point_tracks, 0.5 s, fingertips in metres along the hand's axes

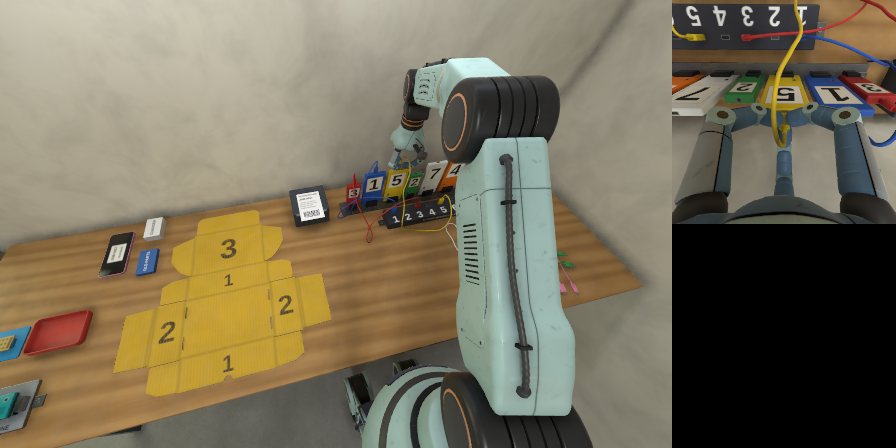R 205 -183 816, 0 58 82, -96 -23 16, 6, tips 0 -10 131, 9 6 132, -10 6 132. Base. Camera 1509, 0 -58 -81
0: (408.1, 133.0, 0.718)
1: (403.4, 166.3, 0.814)
2: (395.3, 164.8, 0.818)
3 thumb: (0.000, -0.010, 0.131)
4 index: (0.009, 0.006, 0.132)
5 middle: (-0.010, 0.006, 0.132)
base: (0.000, 0.000, 0.000)

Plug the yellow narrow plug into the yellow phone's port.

0: (407.0, 136.4, 0.729)
1: (401.7, 168.9, 0.824)
2: (395.5, 167.7, 0.828)
3 thumb: (0.000, -0.005, 0.128)
4 index: (0.001, 0.001, 0.126)
5 middle: (-0.002, 0.001, 0.126)
